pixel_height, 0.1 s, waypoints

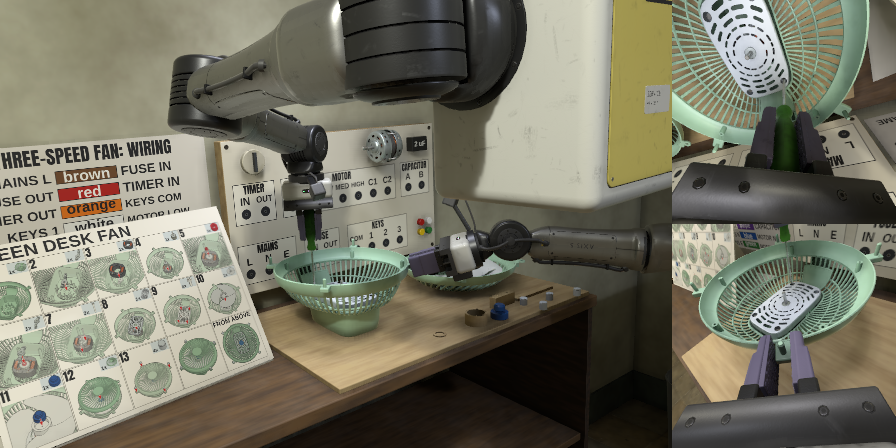R 136 298 1028, -95 26 19, 20 0 98, 16. L -65 237 1086, 0 100 -1, -100 0 -6, 19. Base. Camera 431, -1 20 98, 100 6 0

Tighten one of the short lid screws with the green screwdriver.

R417263133501499499493 L309230196501446500492 B500500500
